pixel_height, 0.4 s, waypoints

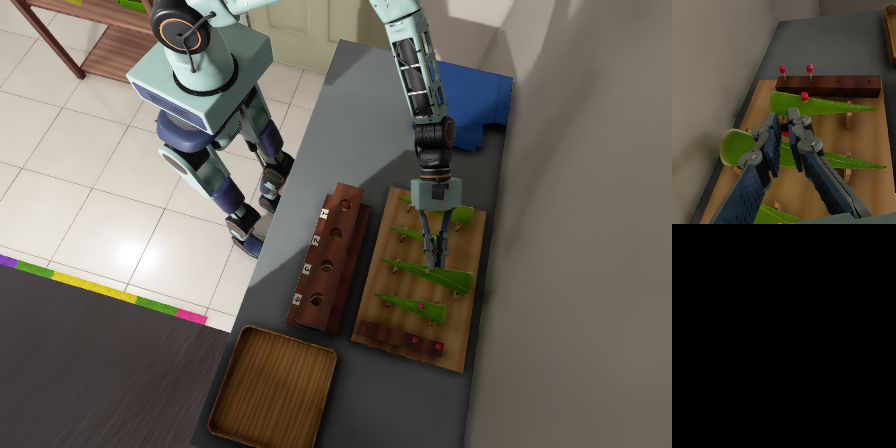R 255 798 215, 8 54 -84, -100 0 -10, 10. Base. Camera 950, 3 94 35, 100 -4 0

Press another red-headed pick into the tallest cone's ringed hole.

R431262122500500500490 B500500500
